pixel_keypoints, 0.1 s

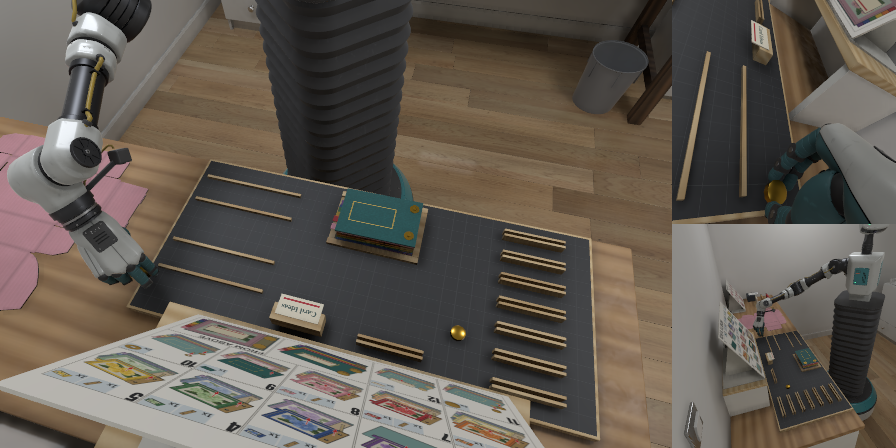R -342 83 752, 2 53 85, 70 60 -39, 17, tips 14 27 124, 25 59 127, 6 58 125, -10 42 56, -22 41 51. Base. Camera 725, -3 -53 -85

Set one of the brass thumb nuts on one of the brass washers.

R282514498311559494317571502t502515496i498489496m500494498r500500500l500500500 B500500500
